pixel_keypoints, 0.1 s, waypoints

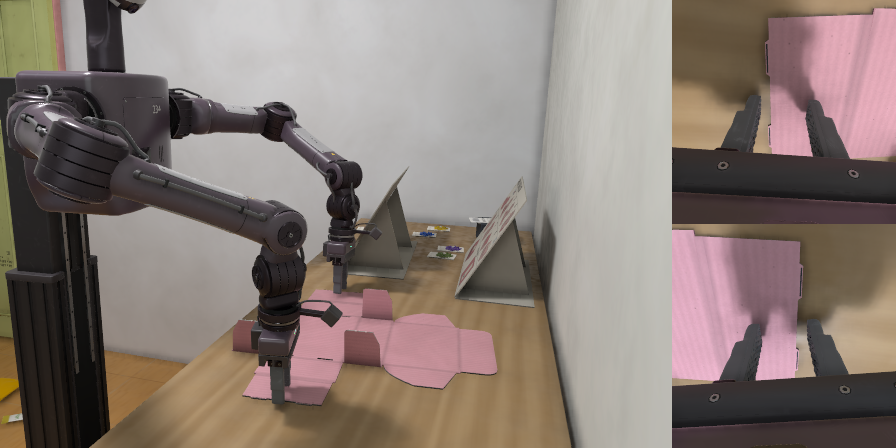R -92 274 945, -1 95 31, -11 31 -95, 40. L 11 160 1442, -4 99 14, -27 13 -95, 40. Base. Camera 503, 2 -97 -23

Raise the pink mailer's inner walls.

R444650507449730506442761507 L505528498500601498506592498 B500500500
